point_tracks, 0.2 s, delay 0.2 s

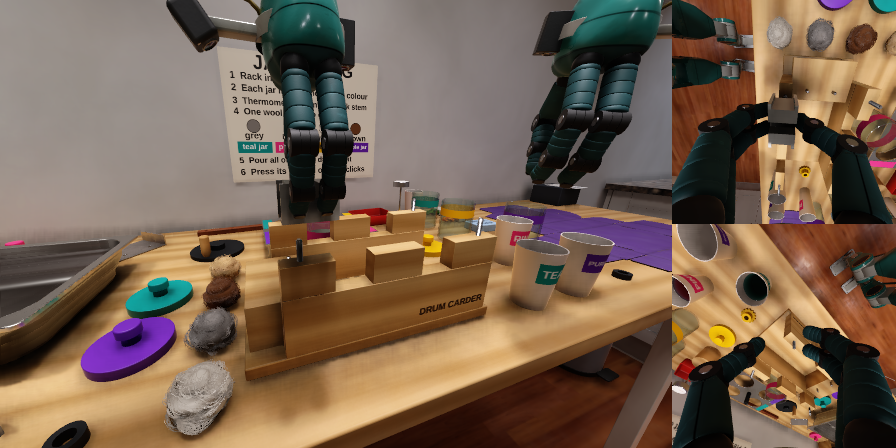R 228 -64 261, -8 92 39, -38 34 -86, 41, tips 0 -30 146, 12 28 146, -12 28 146. L -25 -26 212, 1 96 26, -33 -24 91, 21, tips 0 18 145, 12 -20 146, -12 -20 146. Base. Head -18 17. Camera 1079, 0 -96 -30
0: (602.6, 27.6, 0.214)
1: (535.5, 160.9, 0.287)
2: (557.1, 168.0, 0.234)
3: (0.000, -0.030, 0.146)
4: (0.012, 0.028, 0.146)
5: (-0.012, 0.028, 0.146)
10: (299.5, 33.8, 0.180)
11: (301.4, 190.5, 0.230)
12: (311.7, 196.7, 0.193)
13: (0.000, 0.018, 0.145)
14: (0.012, -0.020, 0.146)
15: (-0.012, -0.020, 0.146)
base: (0.000, 0.000, 0.000)
head: (-0.312, 0.300)

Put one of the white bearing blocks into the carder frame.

0: (602.8, 27.6, 0.214)
1: (535.5, 160.9, 0.287)
2: (557.1, 168.0, 0.234)
4: (0.012, 0.029, 0.147)
5: (-0.012, 0.029, 0.147)
10: (346.9, 84.5, 0.197)
11: (341.7, 221.9, 0.241)
12: (351.7, 228.9, 0.217)
13: (0.000, -0.009, 0.131)
14: (0.012, 0.004, 0.135)
15: (-0.012, 0.004, 0.135)
